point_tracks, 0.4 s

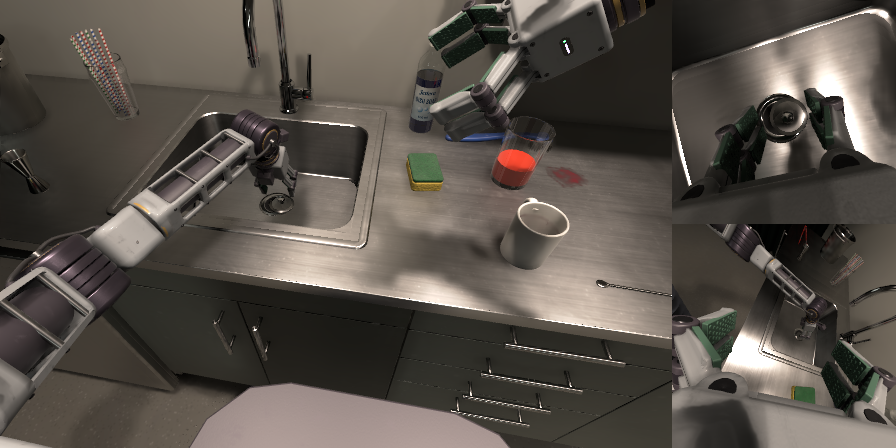R 117 -155 400, -73 27 63, 12 -86 50, 112. L -149 -103 928, 5 34 94, 99 11 -9, 62. Camera 690, 0 -68 -74
0: (559.7, 17.1, 0.325)
1: (441.0, 126.9, 0.367)
2: (437.8, 48.7, 0.434)
10: (267.2, 160.2, 0.816)
11: (293.2, 185.0, 0.925)
12: (262.5, 182.0, 0.932)

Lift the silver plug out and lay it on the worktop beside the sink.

0: (559.8, 17.0, 0.324)
1: (440.9, 127.0, 0.367)
2: (437.8, 48.5, 0.433)
10: (267.7, 164.3, 0.824)
11: (293.5, 188.4, 0.933)
12: (263.1, 185.4, 0.940)
